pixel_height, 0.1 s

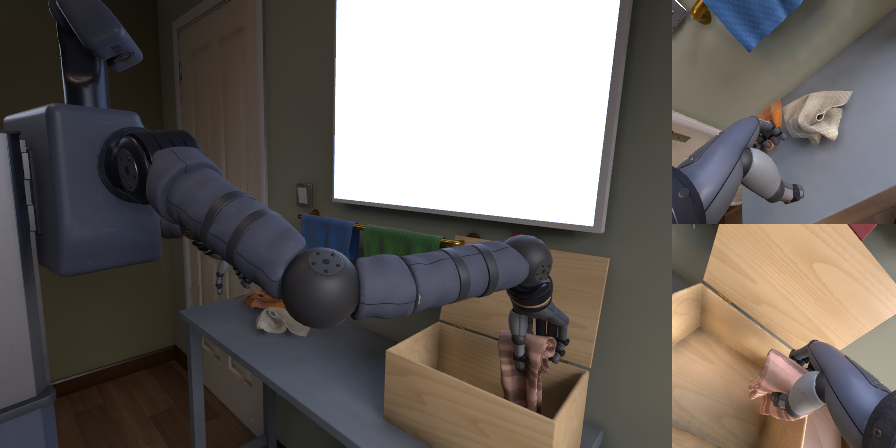R 334 332 626, -2 100 -2, 70 3 71, 25, tips 15 28 125, 21 67 125, 4 68 126, -12 62 122, -28 65 109. L -307 376 1129, 1 100 0, -74 0 -68, 73, tips 15 -3 125, 21 -91 126, 4 -91 125, -12 -92 122, -28 -93 108. Camera 506, 0 15 99, 100 -1 0

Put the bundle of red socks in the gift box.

R523358173500506500498t500501500i500500500m500500500r500501500l500500500 L233286130500500500501t500500500i500500500r500500500l501500500
